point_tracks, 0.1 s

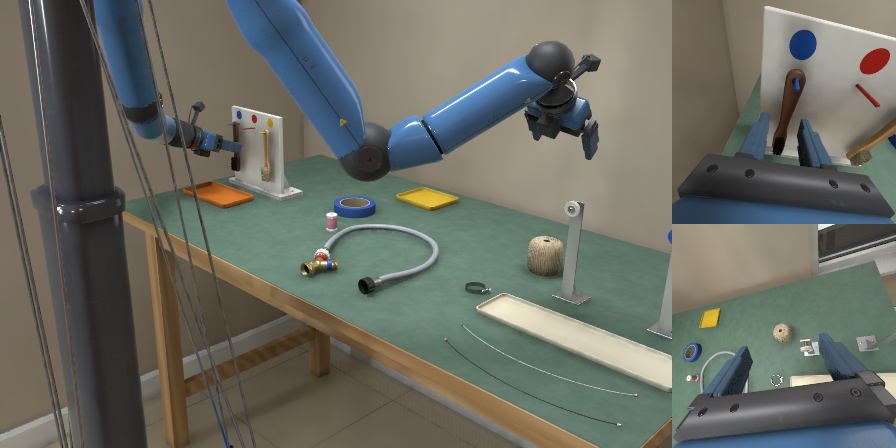R 419 -153 1343, 36 44 82, 75 39 -54, 94. L -304 -227 2138, 68 11 72, 69 25 -68, 40. Base. Camera 666, 0 -94 -35
0: (556.1, 101.7, 1.245)
1: (535.7, 129.6, 1.374)
2: (592.5, 150.2, 1.312)
10: (197.1, 137.3, 2.051)
11: (236.9, 147.1, 2.118)
12: (224.7, 143.4, 2.159)
base: (0.000, 0.000, 0.000)

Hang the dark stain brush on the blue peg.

0: (556.1, 101.7, 1.244)
1: (535.7, 129.5, 1.374)
2: (592.5, 150.2, 1.312)
10: (191.8, 135.9, 2.037)
11: (232.0, 145.7, 2.104)
12: (219.8, 142.1, 2.145)
